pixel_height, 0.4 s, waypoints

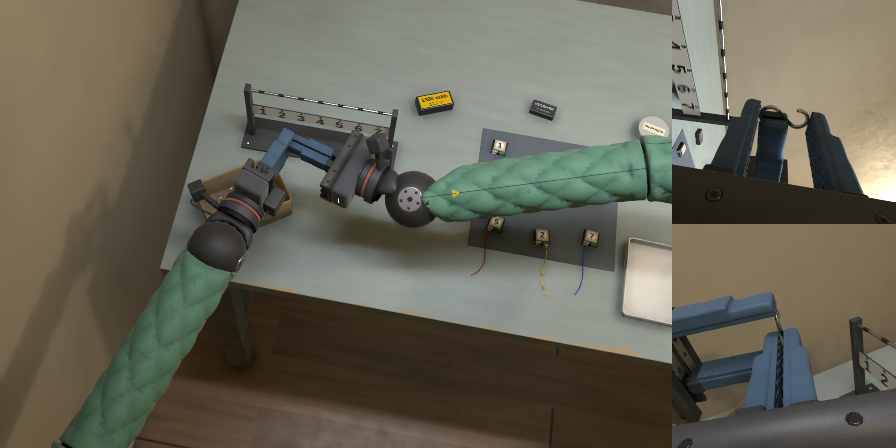R -30 1171 672, -88 2 47, 47 0 88, 2. L -47 1164 669, 47 0 88, 7 -100 -4, 37. Camera 1393, 3 91 41, 100 -3 0

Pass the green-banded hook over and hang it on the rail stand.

R295143223500500500498 L280148229500500500520
